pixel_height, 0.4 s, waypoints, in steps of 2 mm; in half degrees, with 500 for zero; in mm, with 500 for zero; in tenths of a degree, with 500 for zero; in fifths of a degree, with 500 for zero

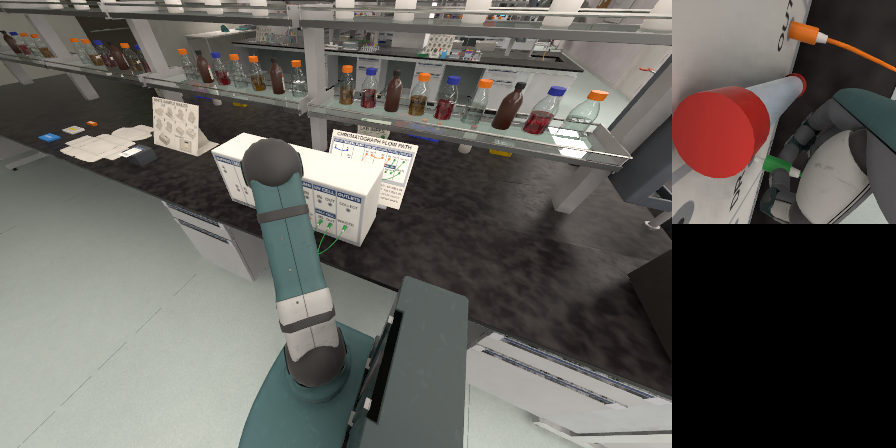R -228 645 710, -48 37 80, 35 91 -22, 1, tips 18 35 106, 19 56 108, 7 45 63. Base. Head -66 46. Camera 1551, 0 72 70, 100 0 0

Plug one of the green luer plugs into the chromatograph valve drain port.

R283209452500500500499t502517490i503483489m500500500 B500500500 E501500
